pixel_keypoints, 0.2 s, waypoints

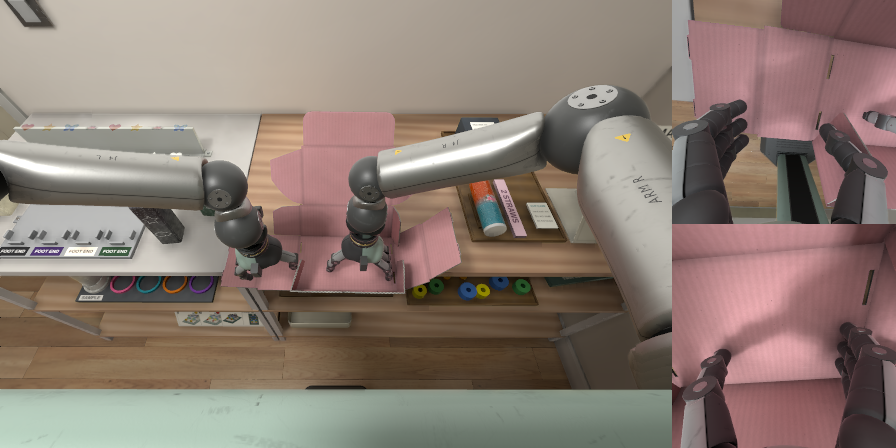R 58 108 753, 1 56 83, 100 0 -1, 125, tips 0 -73 145, 23 70 147, 0 70 147, -23 70 147. L -153 99 714, 3 41 91, 100 -4 -1, 85, tips 0 52 145, 23 -50 147, 0 -51 147, -23 -50 147. Base. Head 0 56. Camera 1563, 0 -56 -83

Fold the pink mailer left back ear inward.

R526531514496566512549567513t500511504i500495502m500493502r500493503 L399519524441540522396550522t500501500i500499500m500500500r500499500 B500500500
